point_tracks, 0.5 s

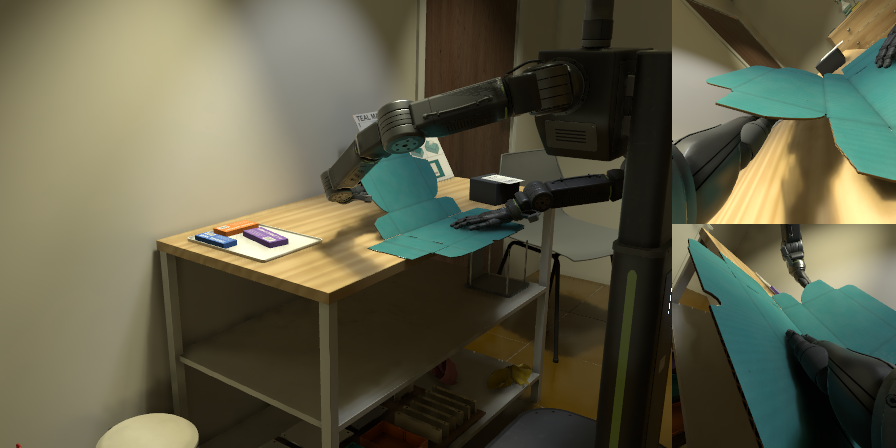R 406 53 1915, -32 90 29, -94 -34 0, 26, tips 46 87 62, 23 121 80, 4 130 83, -15 123 80, -33 103 72. L 63 -28 1878, 13 76 64, -28 65 -71, 25, tips 45 -87 64, 23 -121 81, 3 -128 86, -15 -122 82, -34 -102 73. Base. Camera 1339, -1 -96 -27
0: (496.5, 203.1, 1.880)
1: (487.4, 244.8, 1.915)
2: (472.0, 239.2, 1.915)
3: (0.046, 0.087, 0.062)
4: (0.023, 0.121, 0.080)
5: (0.004, 0.130, 0.083)
6: (-0.015, 0.123, 0.080)
7: (-0.033, 0.103, 0.072)
10: (352.7, 178.2, 1.801)
11: (355.7, 218.2, 1.862)
12: (359.9, 207.7, 1.894)
13: (0.045, -0.087, 0.064)
14: (0.023, -0.121, 0.081)
15: (0.003, -0.128, 0.086)
16: (-0.015, -0.122, 0.082)
17: (-0.034, -0.102, 0.073)
base: (0.000, 0.000, 0.000)

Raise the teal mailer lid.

0: (495.2, 205.8, 1.882)
1: (485.9, 246.9, 1.916)
2: (475.2, 243.6, 1.917)
3: (0.047, 0.087, 0.062)
4: (0.023, 0.109, 0.091)
5: (0.006, 0.116, 0.097)
6: (-0.015, 0.119, 0.084)
10: (374.4, 167.6, 1.741)
11: (380.3, 210.7, 1.793)
12: (389.7, 201.4, 1.818)
13: (0.049, -0.087, 0.061)
14: (0.023, -0.120, 0.081)
15: (0.003, -0.129, 0.086)
17: (-0.034, -0.104, 0.070)
